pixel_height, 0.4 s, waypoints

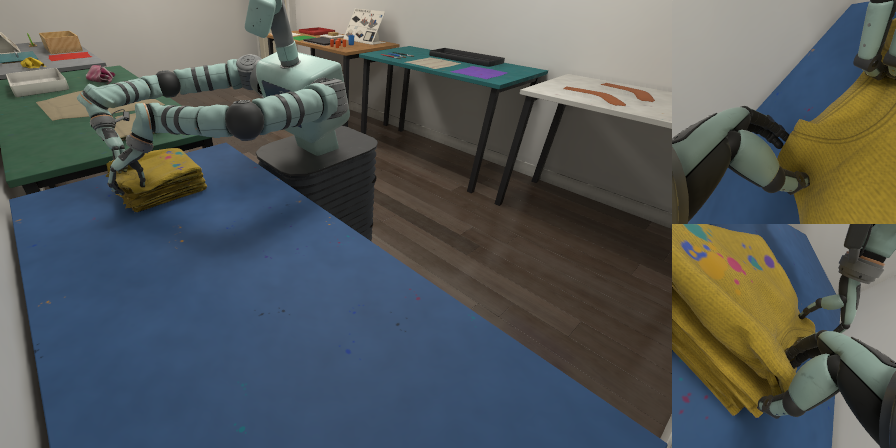R -664 497 1021, -12 99 -10, 66 1 -75, 43, tips 13 11 105, 18 67 105, 3 67 106. L -571 499 893, 0 100 0, 75 0 66, 44, tips 12 -11 105, 18 -67 105, 3 -67 105. Base. Camera 582, 0 57 82, 100 0 0

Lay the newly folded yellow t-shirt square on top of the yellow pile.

R119164086500500500501t500500500i499501501m500500500 L129186084500500500499t501500500i500499500m500500500 B500500500
